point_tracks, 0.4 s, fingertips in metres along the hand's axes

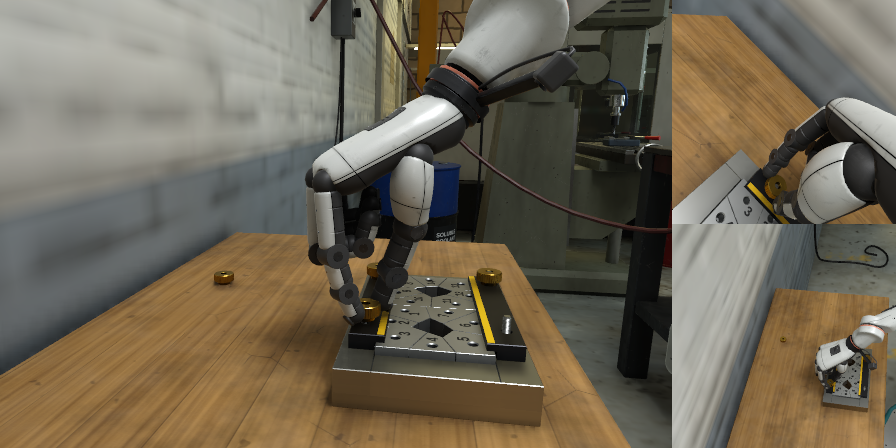R 27 68 494, -3 98 20, -100 -1 -9, 1, tips 9 48 178, 39 79 179, 9 63 99, -14 58 88, -31 58 79. Base. Camera 243, 1 -98 -20
0: (369.0, 168.4, 0.470)
1: (374.5, 294.5, 0.495)
2: (352.3, 294.5, 0.493)
3 thumb: (0.009, 0.048, 0.178)
4 index: (0.039, 0.079, 0.179)
5 middle: (0.009, 0.063, 0.099)
6 ring: (-0.014, 0.058, 0.088)
7 little: (-0.031, 0.058, 0.079)
base: (0.000, 0.000, 0.000)

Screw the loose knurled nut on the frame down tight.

0: (368.3, 168.6, 0.470)
1: (373.0, 294.6, 0.495)
2: (352.3, 294.5, 0.493)
3 thumb: (0.026, 0.057, 0.175)
4 index: (0.028, 0.071, 0.175)
6 ring: (-0.014, 0.058, 0.087)
7 little: (-0.030, 0.058, 0.079)
